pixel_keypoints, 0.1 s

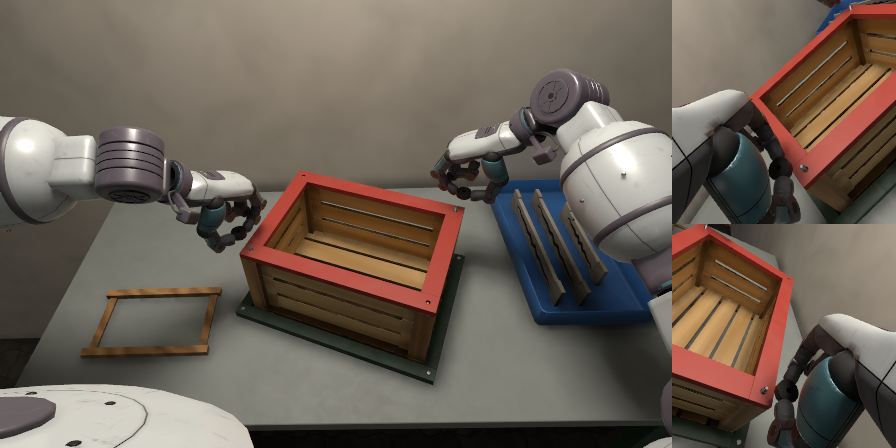R 248 -55 831, 4 70 71, -85 -35 39, 10, tips 24 36 133, 26 78 135, 9 55 79. L -175 21 774, 3 70 71, -60 59 -55, 11, tips 24 -35 133, 26 -78 135, 9 -56 78. Base. Camera 764, -3 -71 -71

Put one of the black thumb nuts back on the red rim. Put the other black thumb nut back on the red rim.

R636381500629461501619456496t500505498i500494498m500500500 L389442497400524500407514493t500494498i501507497m500501500 B500500500
